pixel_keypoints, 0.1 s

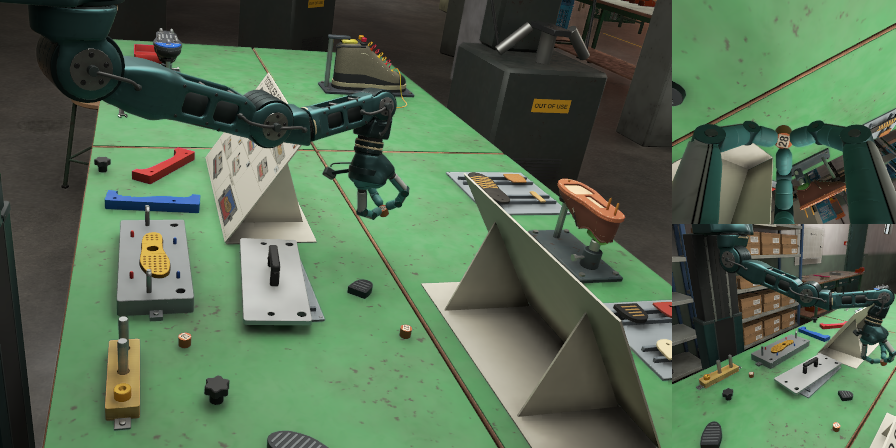R 105 -32 1499, 28 72 63, 60 -65 47, 16, tips 0 -17 136, 14 8 136, -14 8 136. Base. Camera 746, 11 -89 -44

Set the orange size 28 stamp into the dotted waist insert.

R533415500545482501546472499t500502498i495497497m505497496 B500500500
